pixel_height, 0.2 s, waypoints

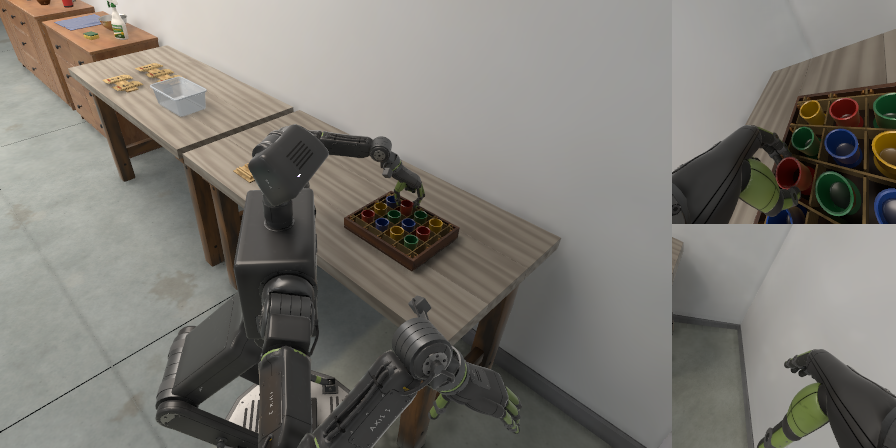R 219 720 417, 0 100 0, 100 0 5, 96, tips 15 -12 123, 21 106 124, 4 106 125, -13 107 122, -28 104 102. L 242 932 1309, -1 100 0, -100 -1 5, 37, tips 15 -19 124, 24 -72 125, 6 -71 125, -10 -41 58, -22 -41 52. Base. Camera 1012, 0 62 79, 100 0 0

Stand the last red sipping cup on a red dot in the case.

R469410292500500500500 L406204069500500500485t501493499i499503499m500504499r500500500l501501501 B500500500
